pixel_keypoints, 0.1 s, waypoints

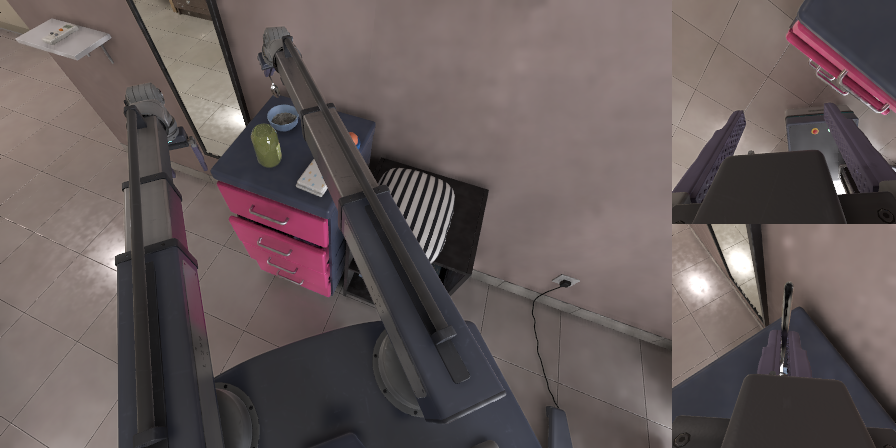R -230 -518 1053, -30 -10 95, 89 -39 24, 6. L -432 -158 900, 0 52 85, 95 -26 16, 80. Camera 799, 0 -52 -85

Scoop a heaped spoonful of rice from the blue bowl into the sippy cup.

R436250504431274505435272503 L334372499370412500335424500
